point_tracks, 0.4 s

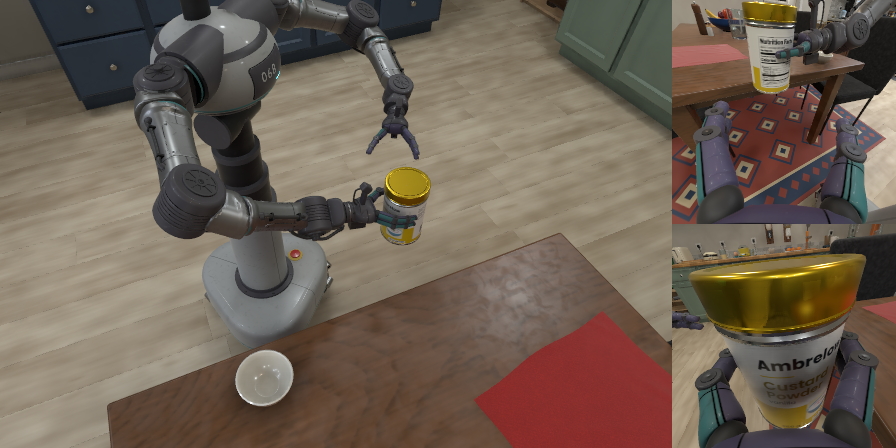R 122 -36 865, 95 -14 27, 29 72 -63, 70, tips 0 -40 97, 8 41 97, -8 41 97. L 120 -152 990, -12 87 -49, -99 -8 10, 83, tips 0 50 96, 8 -49 97, -8 -49 97. Camera 743, -2 -66 -75
0: (339.2, 212.2, 0.833)
1: (392.1, 187.1, 0.894)
2: (410.4, 221.1, 0.837)
3: (0.000, -0.040, 0.097)
4: (0.008, 0.041, 0.097)
5: (-0.008, 0.041, 0.097)
10: (395.3, 108.3, 1.048)
11: (367.6, 149.2, 0.995)
12: (416.7, 152.3, 0.984)
13: (0.000, 0.050, 0.096)
14: (0.008, -0.049, 0.097)
15: (-0.008, -0.049, 0.097)

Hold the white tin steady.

0: (346.4, 202.4, 0.847)
1: (393.4, 176.2, 0.912)
2: (413.3, 201.6, 0.867)
3: (0.000, 0.006, 0.084)
4: (0.008, 0.001, 0.091)
5: (-0.008, 0.000, 0.091)
10: (409.1, 115.3, 1.046)
11: (381.4, 150.9, 0.979)
12: (431.3, 155.2, 0.969)
